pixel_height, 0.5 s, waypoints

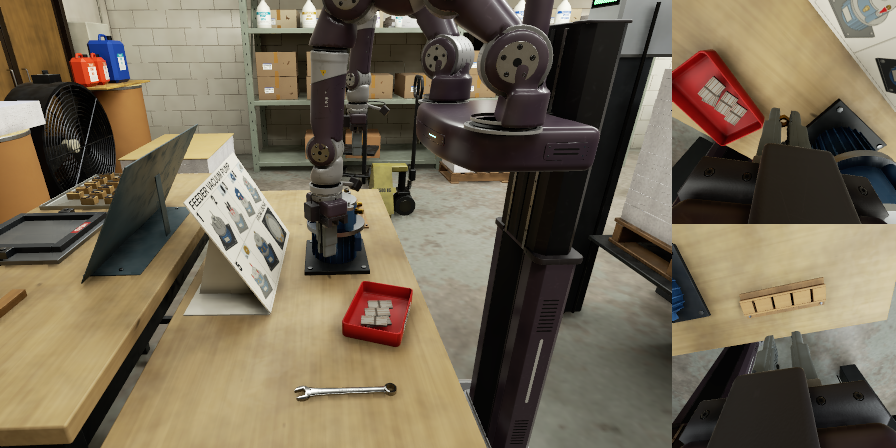R 66 304 1301, 0 100 0, -3 0 100, 20. L -23 404 793, 0 100 0, -53 0 85, 12. Base. Camera 534, 0 40 92, 100 1 0

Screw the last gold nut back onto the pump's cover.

R356150230500500500500 L338199216500437499488 B500500500
